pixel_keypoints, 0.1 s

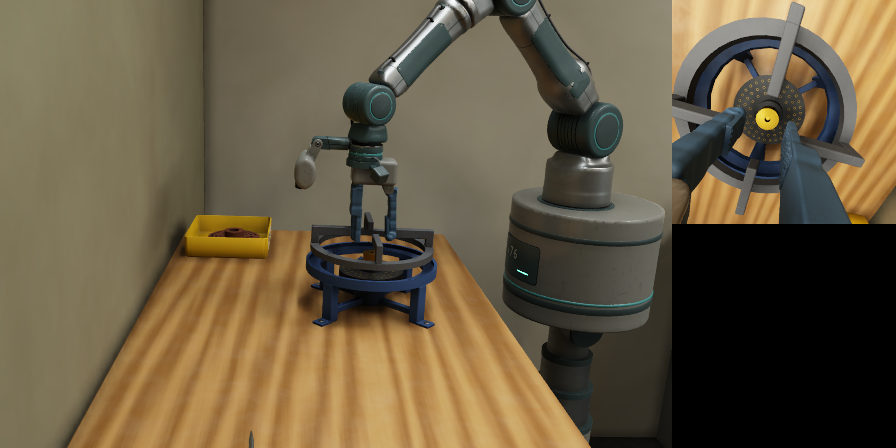R 46 20 1391, -6 96 26, -100 -4 -7, 48. Camera 522, 4 -96 -26

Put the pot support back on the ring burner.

R527421499543514500503511499
